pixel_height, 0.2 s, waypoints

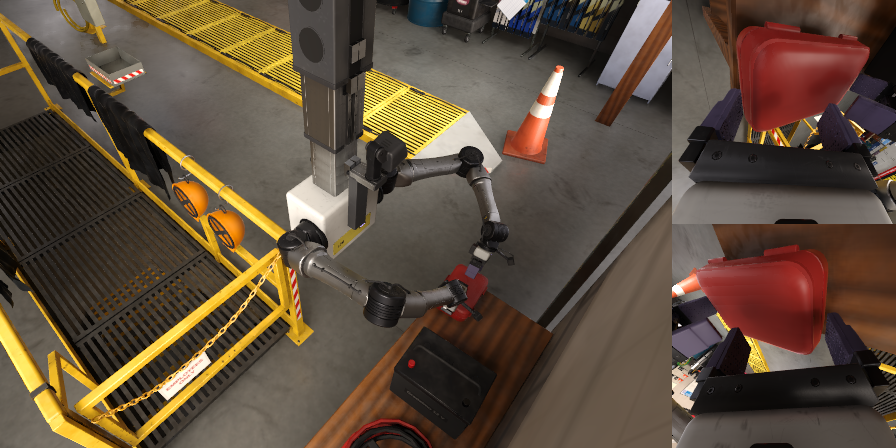R 429 1302 759, 31 86 40, -53 50 -68, 94. L 527 1302 884, -31 86 -40, -53 -50 -68, 94. Base. Camera 1363, 0 76 65, 100 1 0

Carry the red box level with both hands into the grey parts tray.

R453300036500500500500 L471273036500500500500 B500500500
